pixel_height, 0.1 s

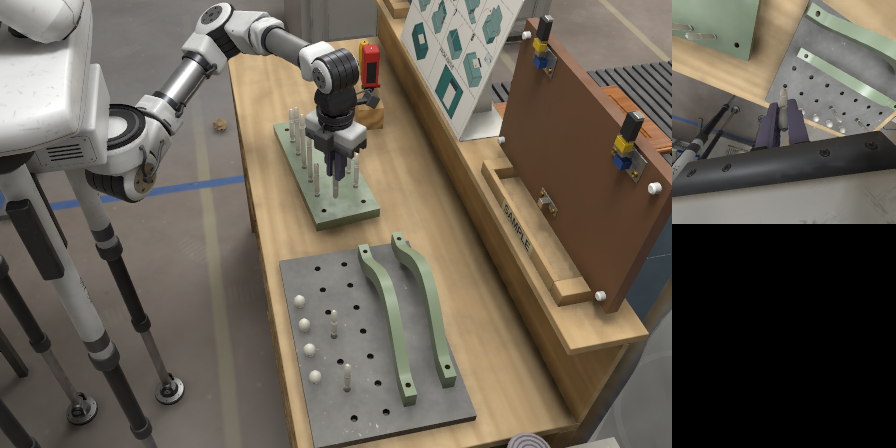R 0 808 919, 0 100 -1, 78 -1 -63, 11. Camera 1079, 0 72 69, 100 0 0

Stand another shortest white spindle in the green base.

R327148283500500501489
